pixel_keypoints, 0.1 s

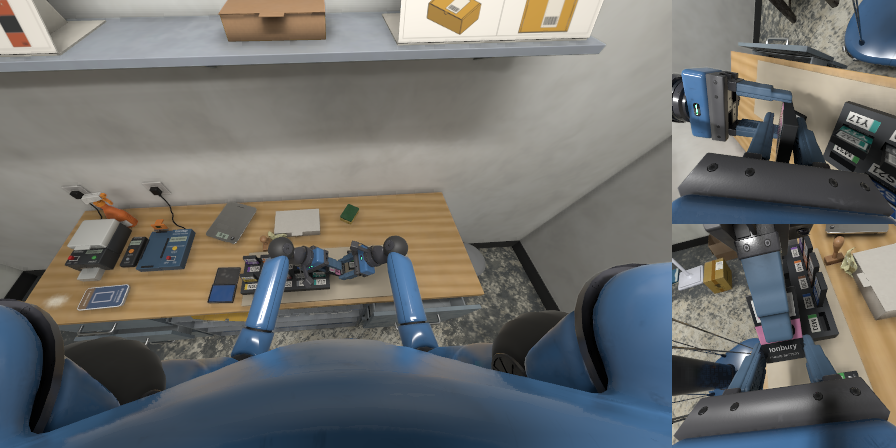R 25 165 819, -71 41 57, -6 -84 54, 52. L -5 155 800, 70 35 62, -71 41 57, 29. Base. Camera 947, 0 -54 -84

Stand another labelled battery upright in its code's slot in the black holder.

R532550500507578503505554496 L472550499494565496501561503 B500500500
